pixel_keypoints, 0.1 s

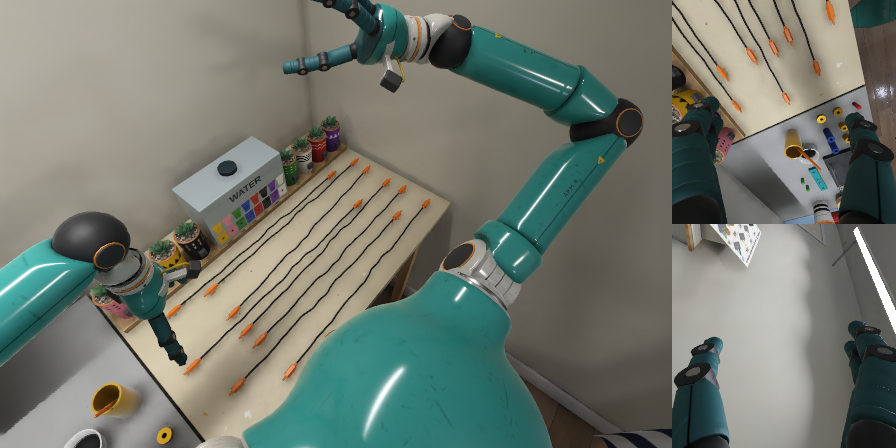R -45 -253 421, -94 12 -32, 30 -17 -94, 126, tips 0 -75 146, 12 74 147, -12 74 147. L -279 161 560, 2 60 80, 34 75 -56, 126, tips 0 75 145, 12 -74 147, -12 -74 147. Base. Camera 786, -2 -59 -81

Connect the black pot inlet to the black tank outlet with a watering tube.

R536237579453262588469143623t500500500i500500500m500500500 L307590499t500500500
